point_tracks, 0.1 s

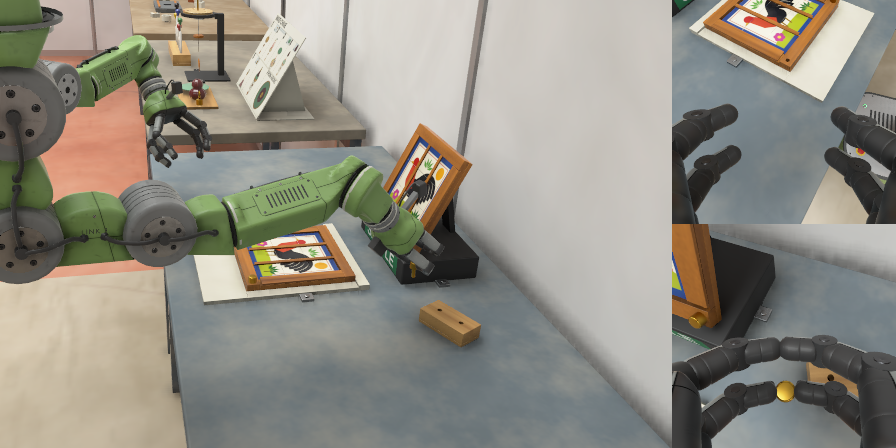R 156 59 1264, 51 47 72, 63 38 -68, 0, tips 18 -8 130, 18 4 130, -18 15 130, -18 -13 131. L -331 -156 1551, 46 88 -11, -69 28 -67, 70, tips 18 43 145, 18 -43 145, -18 -43 145, -18 42 146. Base. Camera 1510, 7 -90 -44
0: (391.5, 224.9, 1.178)
1: (417.6, 253.6, 1.271)
2: (425.5, 258.1, 1.258)
3: (0.018, -0.008, 0.130)
4: (0.018, 0.004, 0.130)
5: (-0.018, 0.015, 0.130)
6: (-0.018, -0.013, 0.131)
10: (161.8, 106.0, 1.564)
11: (168.4, 157.0, 1.521)
12: (202.0, 148.5, 1.581)
13: (0.018, 0.043, 0.145)
14: (0.018, -0.043, 0.145)
15: (-0.018, -0.043, 0.145)
16: (-0.018, 0.042, 0.146)
base: (0.000, 0.000, 0.000)

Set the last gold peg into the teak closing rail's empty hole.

0: (366.5, 212.2, 1.193)
1: (387.1, 239.0, 1.295)
2: (395.8, 242.8, 1.283)
3: (0.018, -0.006, 0.130)
4: (0.018, 0.002, 0.129)
5: (-0.018, 0.012, 0.129)
6: (-0.018, -0.011, 0.129)
10: (161.7, 105.9, 1.564)
11: (168.2, 156.9, 1.521)
12: (201.8, 148.4, 1.581)
13: (0.018, 0.043, 0.146)
